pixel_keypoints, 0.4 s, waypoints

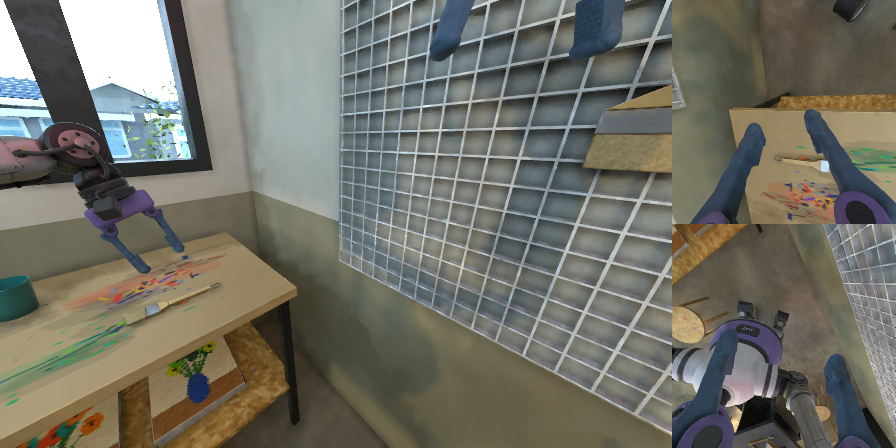R 144 -144 175, 0 93 36, 100 1 -2, 100. L -347 61 441, 32 85 42, -55 53 -64, 48. Camera 493, 0 -93 -36

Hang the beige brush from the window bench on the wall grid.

R741058502 L278496620315574627337540633
